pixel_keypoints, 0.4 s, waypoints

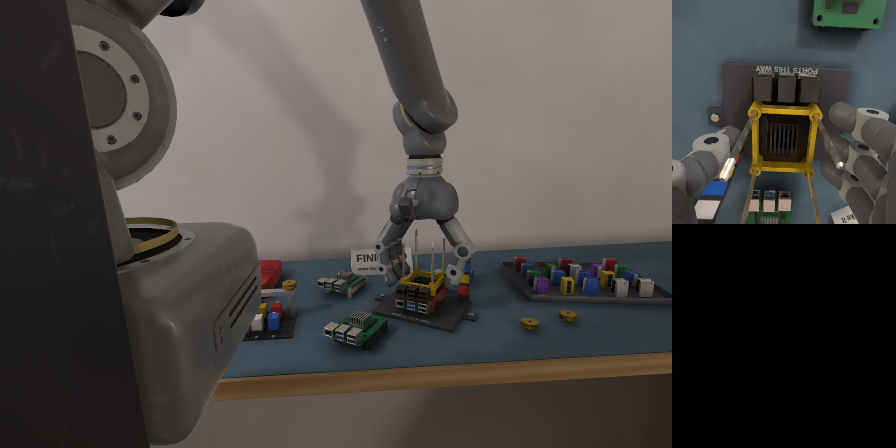R 157 88 667, 4 98 22, -84 -8 54, 76, tips 0 -51 176, 30 49 178, 0 49 178, -30 49 178. Base. Camera 310, -4 -97 -23

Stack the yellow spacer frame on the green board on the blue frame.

R586474502606577512567568493t500511500i500489500m500489500r500489500 B500500500
